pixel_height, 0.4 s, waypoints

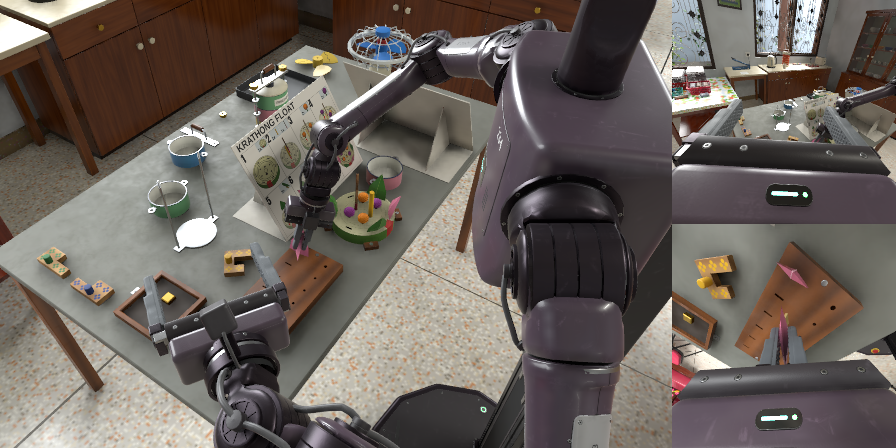R -83 922 843, -27 95 -18, 95 29 9, 10. L -144 450 369, -41 7 91, 91 0 41, 110. Base. Camera 1041, 0 71 70, 100 0 0

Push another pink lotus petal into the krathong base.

R312236123500553500490 L205271590500500500500 B500500500
